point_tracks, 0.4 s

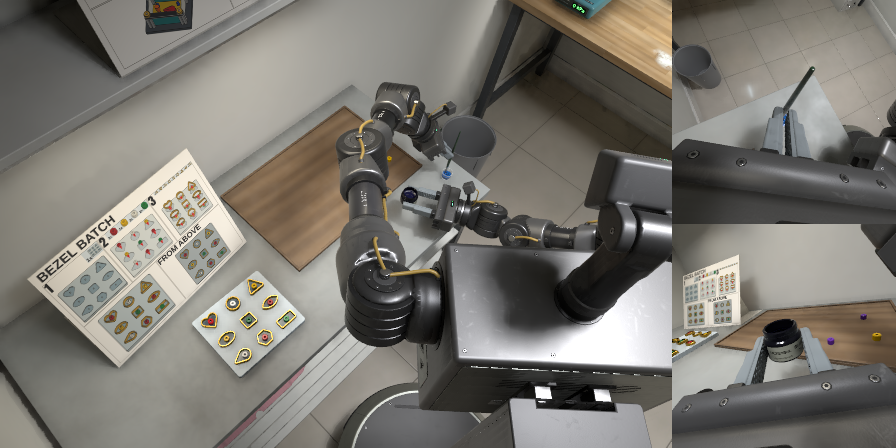R 188 -67 1428, -95 -27 12, 30 -81 50, 42. L 298 -190 1494, 61 34 72, 13 85 -51, 5. Base. Camera 1267, 4 -52 -86
0: (454.5, 209.6, 1.414)
1: (405.7, 206.5, 1.413)
2: (411.3, 187.5, 1.444)
10: (424.4, 131.3, 1.408)
11: (447.7, 155.5, 1.488)
12: (445.4, 148.1, 1.500)
base: (0.000, 0.000, 0.000)

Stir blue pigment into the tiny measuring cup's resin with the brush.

0: (455.3, 209.8, 1.414)
1: (406.9, 205.2, 1.415)
2: (411.6, 189.0, 1.441)
10: (427.6, 133.5, 1.405)
11: (450.3, 156.8, 1.486)
12: (448.5, 150.9, 1.496)
